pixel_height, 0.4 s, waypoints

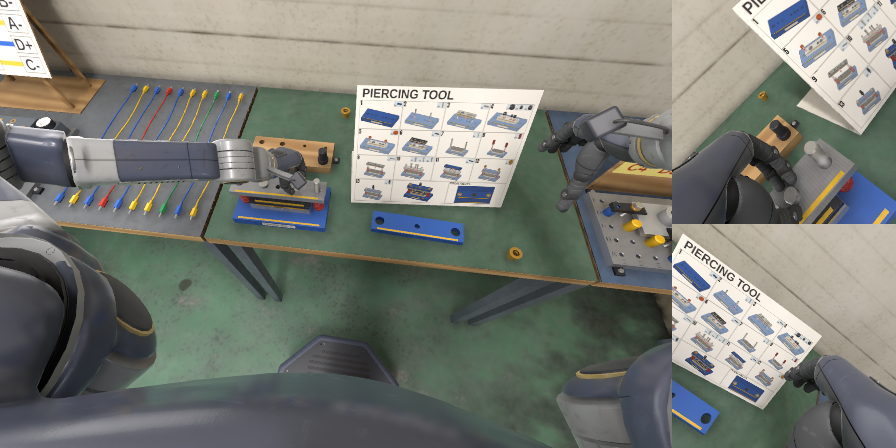R 353 369 288, 0 100 0, 14 0 99, 96, tips 15 -12 123, 21 106 124, 4 106 125, -13 107 122, -28 104 102. L -102 579 417, 5 100 1, -40 3 -92, 20, tips 15 -29 125, 24 -64 126, 6 -64 125, -10 -43 56, -22 -42 51. Base. Head 8 62. Camera 695, 0 88 47, 100 0 0

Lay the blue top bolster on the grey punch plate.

R555172326500500500500t500500500 L294184116500500500512t500506499i500493499m500494500r500503508l501502505
